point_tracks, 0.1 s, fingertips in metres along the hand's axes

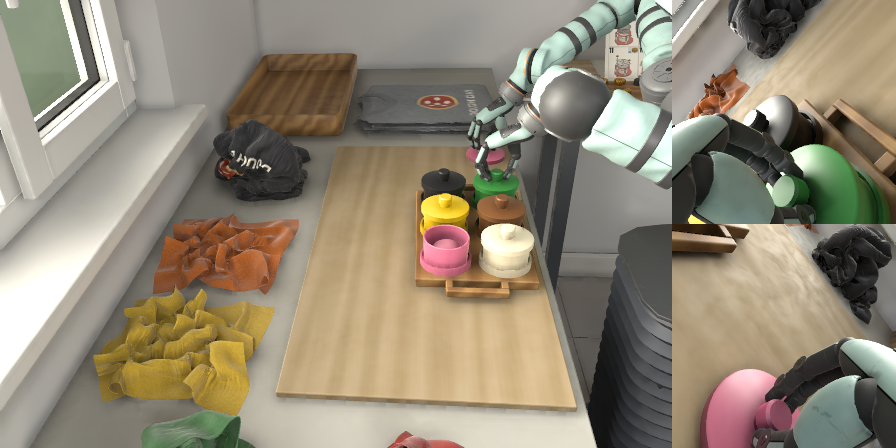R 344 -176 1479, 4 85 53, -99 10 -7, 18, tips 13 25 104, 20 56 105, 6 56 105. L 310 -95 1243, 4 84 54, 99 3 -12, 18, tips 13 -25 104, 20 -55 105, 5 -56 105. Base. Camera 690, -5 -85 -53
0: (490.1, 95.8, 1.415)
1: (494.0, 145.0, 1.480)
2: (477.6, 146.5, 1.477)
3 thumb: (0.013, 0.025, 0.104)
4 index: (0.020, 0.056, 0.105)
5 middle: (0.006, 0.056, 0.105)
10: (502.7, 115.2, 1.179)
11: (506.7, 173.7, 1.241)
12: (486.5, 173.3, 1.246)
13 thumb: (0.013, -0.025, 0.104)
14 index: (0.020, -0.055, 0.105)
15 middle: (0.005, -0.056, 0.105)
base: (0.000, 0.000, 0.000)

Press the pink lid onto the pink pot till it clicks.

0: (489.3, 96.1, 1.416)
1: (490.1, 145.5, 1.480)
2: (480.1, 146.4, 1.479)
3 thumb: (0.014, 0.032, 0.102)
4 index: (0.019, 0.051, 0.104)
5 middle: (0.006, 0.051, 0.103)
10: (501.2, 121.9, 1.187)
11: (506.8, 179.9, 1.248)
12: (484.6, 179.6, 1.253)
13 thumb: (0.012, -0.023, 0.104)
14 index: (0.020, -0.057, 0.105)
15 middle: (0.005, -0.058, 0.105)
